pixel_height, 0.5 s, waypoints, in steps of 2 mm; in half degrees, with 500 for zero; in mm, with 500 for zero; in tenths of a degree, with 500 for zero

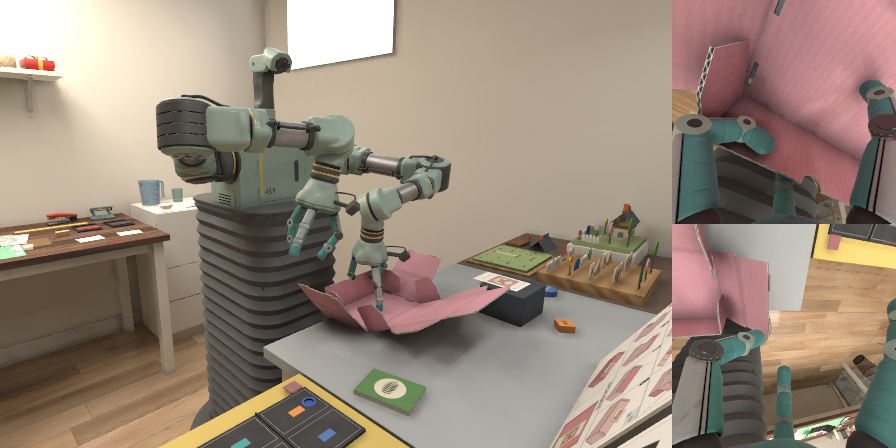R -60 241 798, -24 97 -9, -91 -26 -32, 102, tips 0 -34 146, 95 54 130, -29 17 147. L 84 410 1006, -5 98 17, 28 18 -94, 68, tips 0 92 141, 17 -9 108, -12 -7 146. Base. Camera 1236, 0 22 97, 100 -1 0

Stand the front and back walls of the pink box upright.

R332256493498609504501t500499500i500500500m499500500 L365290409507501502485t500490505i500500500m507504496 B500500500
